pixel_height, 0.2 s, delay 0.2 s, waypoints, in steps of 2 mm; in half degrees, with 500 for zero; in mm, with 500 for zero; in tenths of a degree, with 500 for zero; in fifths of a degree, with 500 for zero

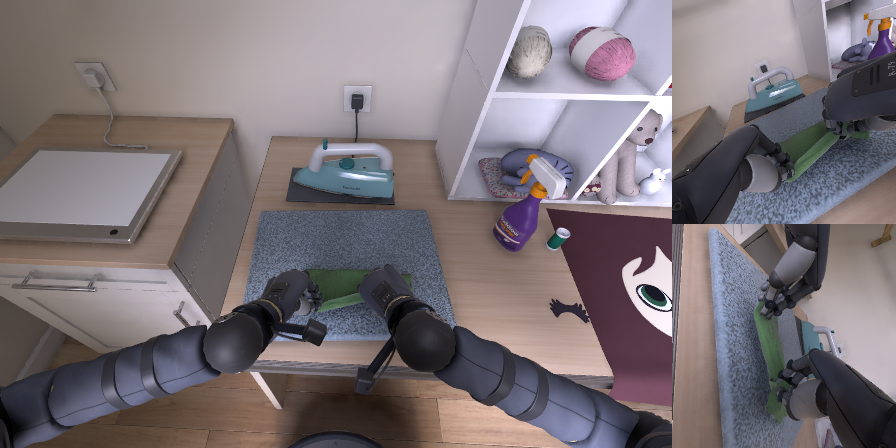R 96 569 285, 33 87 36, -65 -7 76, 0, tips 17 49 120, 24 61 125, 5 55 124, -10 43 56, -22 42 51. L -40 567 275, 35 92 15, -8 19 -98, 0, tips 18 -45 124, 22 -54 127, 5 -47 126, -13 -47 122, -28 -49 109. Base. Head 0 50. Camera 1378, 0 77 64, 100 0 0

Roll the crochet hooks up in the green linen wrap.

R385304400502501498500t501519490i496482493m501489494r500500500l501499501 L313308400498500502500t499482492i498517493m500505497l500500500 B500500500 E500499
